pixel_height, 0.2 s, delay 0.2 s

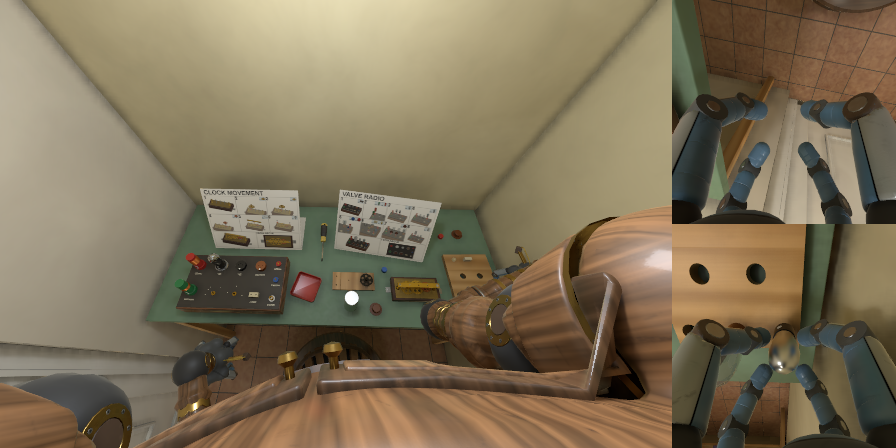R 678 900 266, -1 100 -1, 71 0 -70, 50, tips 0 -35 179, 35 0 179, 0 35 179, -34 0 179. L -419 956 36, -18 98 12, 78 22 -59, 59, tips 0 40 179, 39 0 179, 0 -39 179, -39 0 179. Base. Camera 991, 0 84 54, 100 0 0

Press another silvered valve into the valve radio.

R505289090501500499496t500503500i497500500m500496500r504500500 L220357035500500500501t500500500i500500500m500500500r500500500 B500500500
